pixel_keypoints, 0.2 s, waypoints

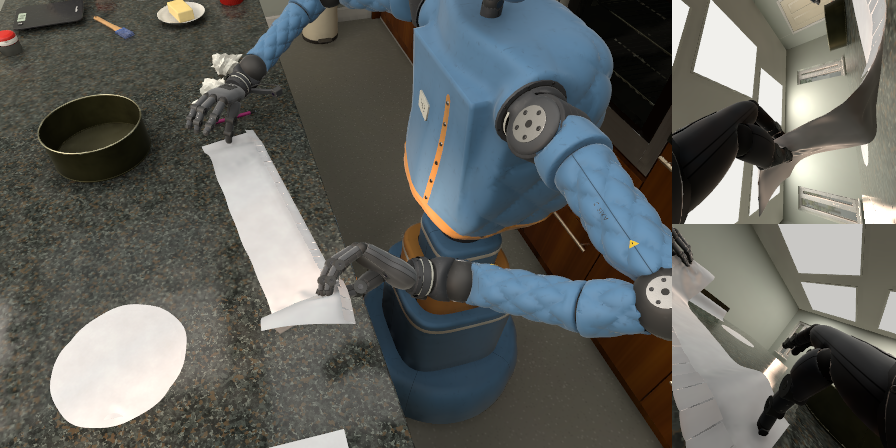R -286 -214 1194, -30 95 4, -28 -5 -96, 96, tips 18 -16 119, 29 106 123, 6 107 125, -18 107 121. L -14 106 792, -82 51 -27, 54 84 -3, 0, tips 15 -40 124, 24 -50 125, 6 -51 125, -13 -47 121. Camera 794, -1 -67 -74

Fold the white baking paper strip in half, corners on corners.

R396299501393379498369362498t504498500r500500500 L541532498484597493477581497t503491497i499506497m500504498r500500500
